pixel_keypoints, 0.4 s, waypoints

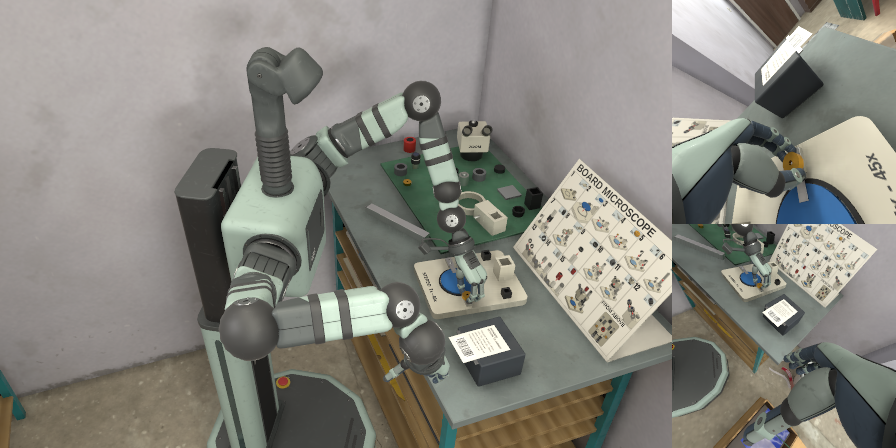R 135 271 1159, -42 59 69, 84 -3 54, 81, tips 13 -10 103, 18 89 104, 3 90 105, -11 90 102. L 329 177 1594, 3 77 64, -56 -52 65, 17, tips 14 -23 104, 20 -53 105, 5 -54 105, -9 -36 47. Base. Camera 1209, -4 -77 -64

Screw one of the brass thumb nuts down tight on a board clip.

R608675500551727500593714500t500500500i500500500m500500500r500500500 L636551499630600497629608502t501476491i498512496m499510496r500500500 B500500500
